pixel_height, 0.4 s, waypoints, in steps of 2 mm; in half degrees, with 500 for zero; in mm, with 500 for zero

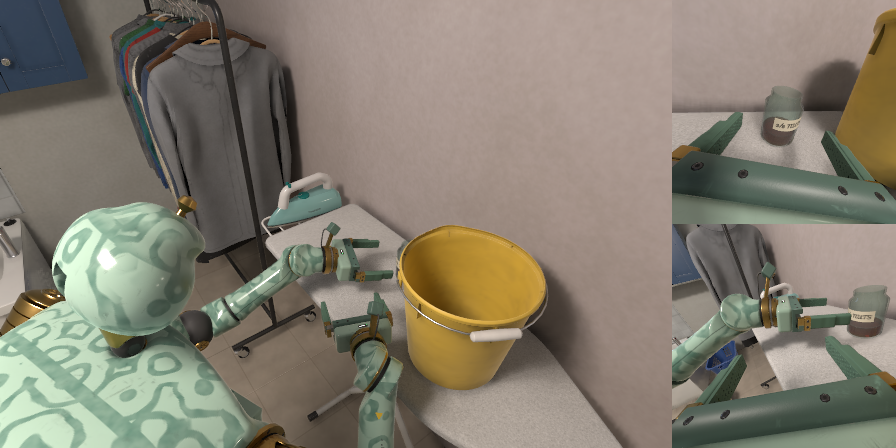R 12 665 618, -20 17 96, 98 0 21, 110. L 94 675 779, 97 17 20, 20 1 -98, 110. Camera 1576, -2 59 81, 100 3 0

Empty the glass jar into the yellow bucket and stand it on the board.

R350303455 L412259440500499500500
